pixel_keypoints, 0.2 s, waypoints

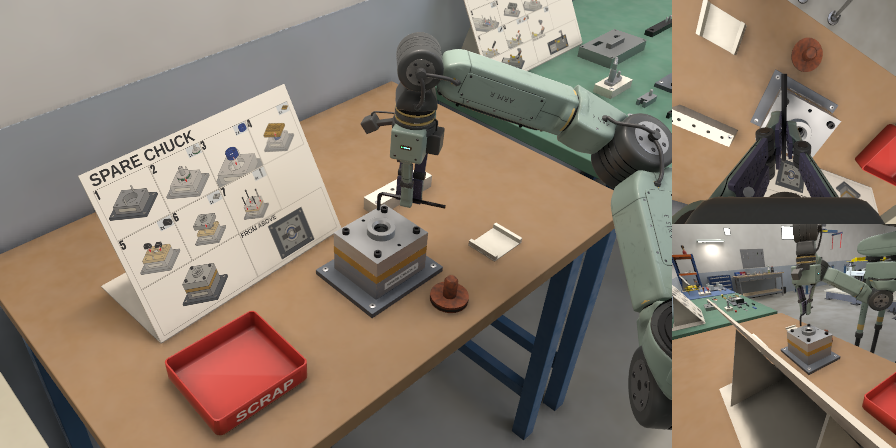R 122 -49 1192, -1 78 63, -35 58 -73, 4. Base. Camera 880, -1 -78 -63

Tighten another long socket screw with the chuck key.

R574381480567467479570477481 B500500500
